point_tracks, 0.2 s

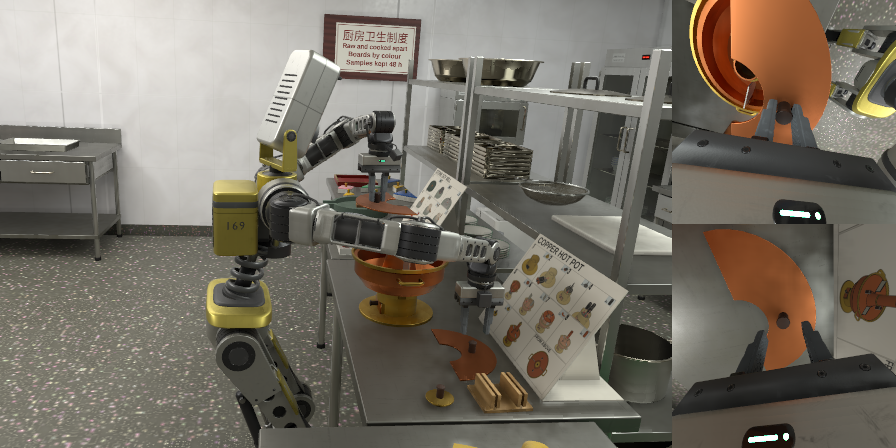R 352 265 1423, -4 96 27, 99 2 10, 48. L 116 -77 1588, -4 96 27, -97 2 -23, 21. Base. Camera 690, 5 -96 -27
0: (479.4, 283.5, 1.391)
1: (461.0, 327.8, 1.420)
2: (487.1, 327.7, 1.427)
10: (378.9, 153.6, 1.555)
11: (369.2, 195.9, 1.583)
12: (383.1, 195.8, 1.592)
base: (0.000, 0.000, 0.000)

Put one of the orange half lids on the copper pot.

0: (479.4, 283.4, 1.391)
1: (460.9, 327.7, 1.420)
2: (487.1, 327.6, 1.427)
10: (378.6, 161.4, 1.550)
11: (372.3, 203.6, 1.581)
12: (379.3, 203.7, 1.584)
